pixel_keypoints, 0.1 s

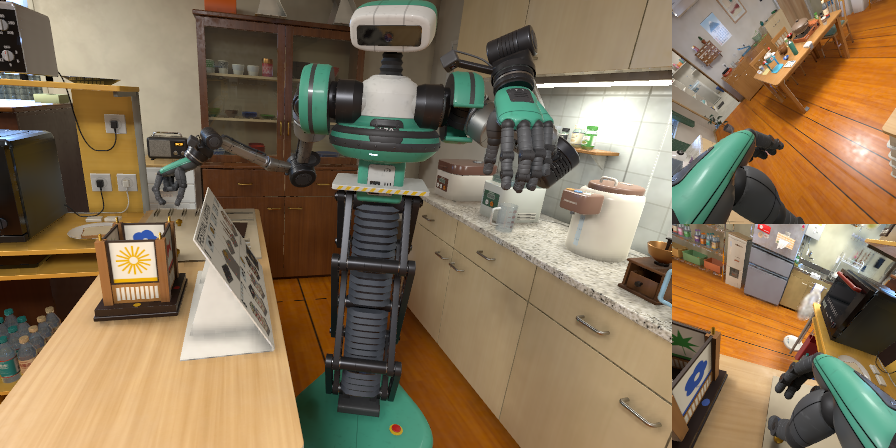R -490 -68 1110, -8 99 6, -100 -8 -4, 28, tips 15 26 125, 24 68 125, 6 69 125, -10 40 66, -22 39 59. L 257 -78 593, -6 95 32, 10 -31 95, 96, tips 15 12 123, 21 -106 124, 4 -106 125, -13 -107 122, -28 -104 102. Base. Camera 1367, 6 -95 -32

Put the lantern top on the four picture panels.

R344406544351464550338464546t500500500i500500500m500500500r500500500l500500499 L676305499 B500500500
